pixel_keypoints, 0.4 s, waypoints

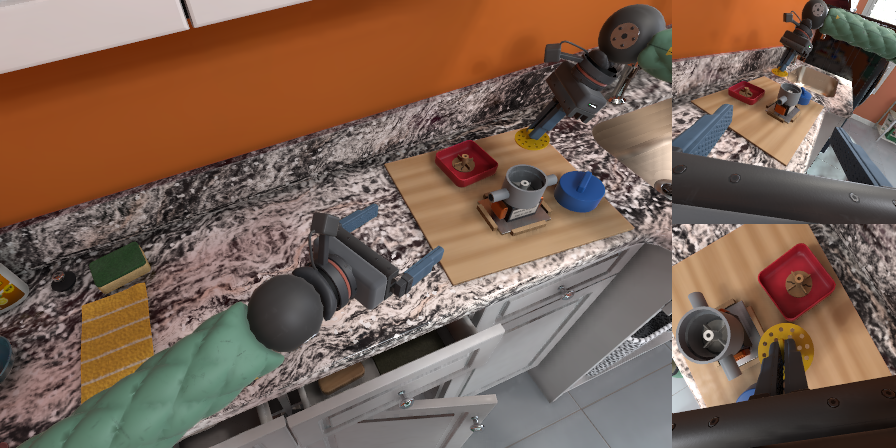R 394 -184 815, -39 58 72, -3 -78 62, 4. L 93 13 592, 73 -43 53, 68 50 -53, 110. Camera 1584, -6 -63 -77

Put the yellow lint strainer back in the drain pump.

R744308417699398421693389417 L503574500
